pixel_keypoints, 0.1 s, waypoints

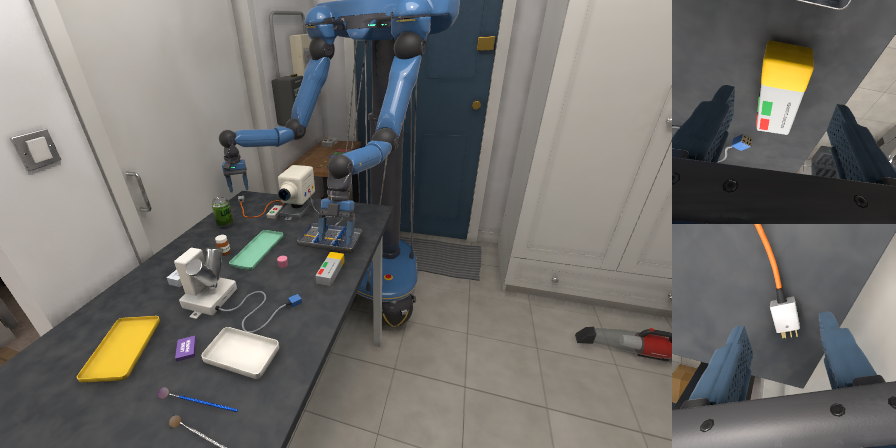R -437 -162 1562, 6 87 50, -98 15 -13, 58. L -2 47 1092, -7 99 16, 94 11 -31, 80. Base. Camera 1471, -6 -87 -49

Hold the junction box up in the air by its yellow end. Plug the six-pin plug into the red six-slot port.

R397407500411443500394447500 L501464500 B500501501
